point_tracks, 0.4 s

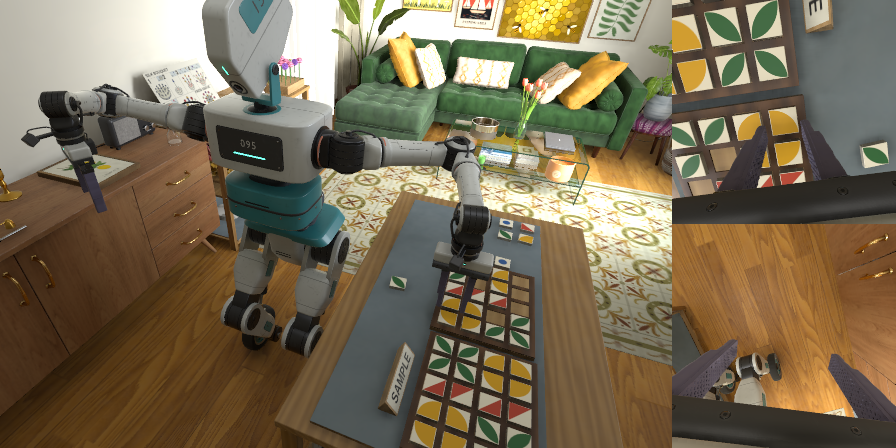R -672 -74 1101, -2 82 57, -66 -44 61, 128. L 294 203 1011, -2 82 57, -93 -23 30, 47. Base. Camera 818, 2 -82 -57
0: (77.4, 156.4, 1.033)
1: (100.6, 207.1, 1.056)
2: (85.4, 186.0, 1.147)
10: (459.7, 266.6, 0.944)
11: (437.1, 298.7, 1.022)
12: (463.9, 306.4, 1.001)
base: (0.000, 0.000, 0.000)

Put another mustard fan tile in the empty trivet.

0: (77.5, 156.3, 1.033)
1: (100.6, 207.0, 1.056)
2: (85.4, 185.9, 1.146)
10: (459.8, 266.6, 0.944)
11: (437.2, 298.7, 1.022)
12: (463.9, 306.4, 1.002)
base: (-0.058, -0.001, 0.032)
